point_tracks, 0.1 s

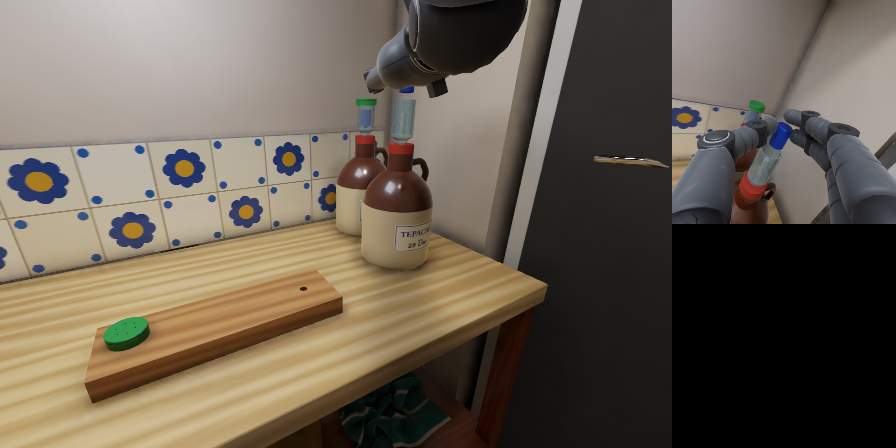R 110 -238 472, 6 -33 94, 93 -33 -18, 11, tips 0 -20 177, 15 9 177, -15 18 178. Base. Head 23 21. Camera 277, 0 -93 -36
0: (422.6, 53.1, 0.359)
1: (397.0, 72.1, 0.474)
2: (416.5, 63.7, 0.469)
3: (0.000, -0.020, 0.177)
4: (0.015, 0.009, 0.177)
5: (-0.015, 0.018, 0.178)
base: (0.000, 0.000, 0.000)
head: (0.399, 0.370)

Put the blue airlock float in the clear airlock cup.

0: (420.7, 55.6, 0.357)
1: (398.9, 72.6, 0.472)
2: (411.5, 67.2, 0.468)
3: (0.000, -0.017, 0.176)
5: (-0.015, 0.014, 0.177)
head: (0.398, 0.372)
